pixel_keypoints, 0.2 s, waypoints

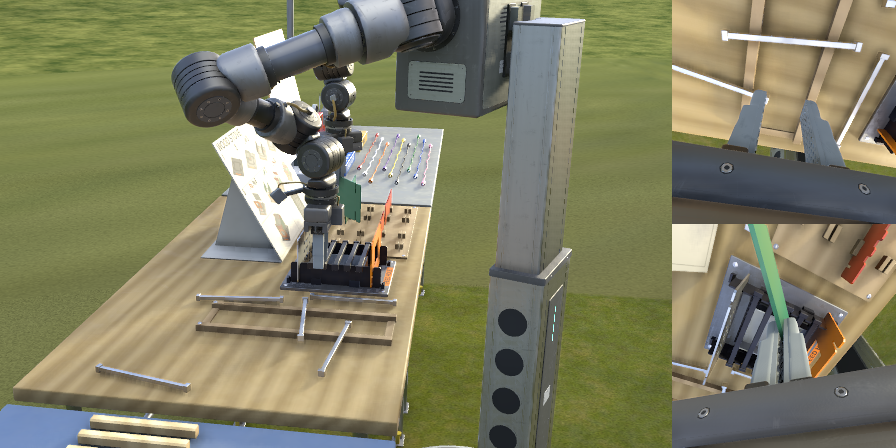R 5 -109 1992, -1 95 31, 87 -15 48, 2. L -31 70 1621, -1 95 31, 16 -30 94, 33. Base. Camera 708, 1 -95 -31

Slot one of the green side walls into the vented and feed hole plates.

R501360479499434479504432479 L484465500486544500481557500
